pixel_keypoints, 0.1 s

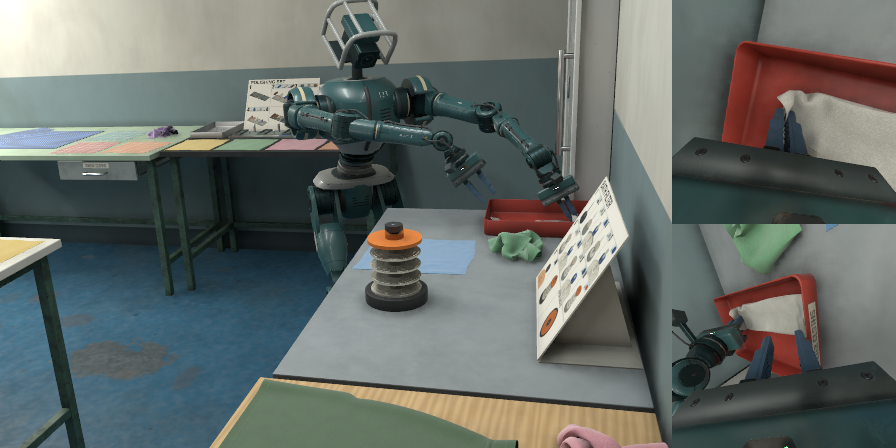R 451 -88 2143, 63 78 -1, -72 59 38, 31. L 698 -13 2095, 48 87 -6, -81 47 34, 4. Base. Camera 712, -6 -95 -31

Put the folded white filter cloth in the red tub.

R618399498648442500634455500 L717440500733497500743489498 B500500500
